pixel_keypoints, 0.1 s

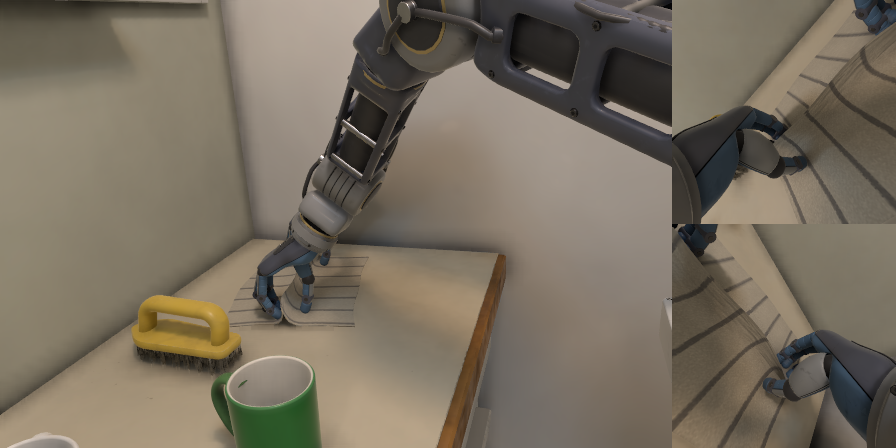R -42 62 964, 9 94 32, -99 4 17, 24, tips 12 19 104, 18 53 105, 4 58 105, -10 48 102. L -69 119 804, 9 94 32, 99 -4 -17, 27, tips 12 -16 105, 18 -55 105, 4 -57 105, -10 -48 102. Camera 374, -9 -94 -32

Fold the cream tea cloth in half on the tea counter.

R468454500485552501465553500t500504500i500496500m500496500r500495500 L442507500464623501439623499t500494500i500504500m500504500r500505500
